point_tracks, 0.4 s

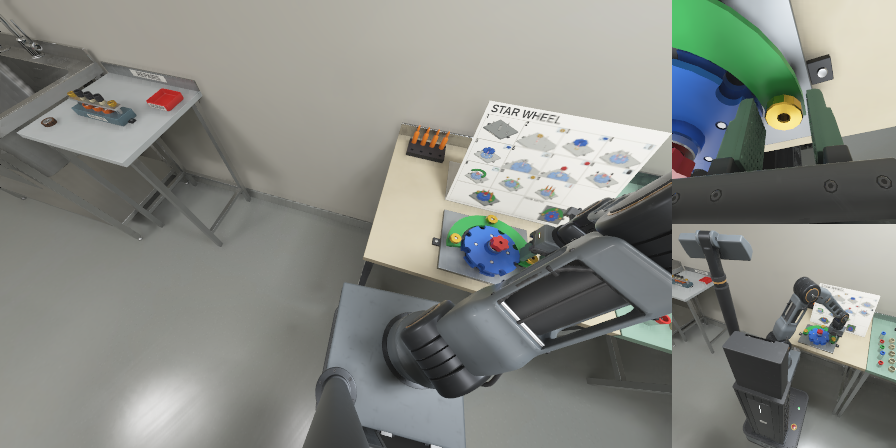R 529 88 611, 0 50 87, 90 38 -22, 37. Base. Head 12 60. Camera 638, 0 -50 -87
0: (574.1, 235.9, 0.507)
1: (521.9, 251.8, 0.617)
2: (545.3, 260.5, 0.605)
base: (0.000, 0.000, 0.000)
head: (0.210, 1.049)

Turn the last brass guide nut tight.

0: (574.0, 235.8, 0.507)
1: (525.9, 260.8, 0.605)
2: (540.6, 251.4, 0.618)
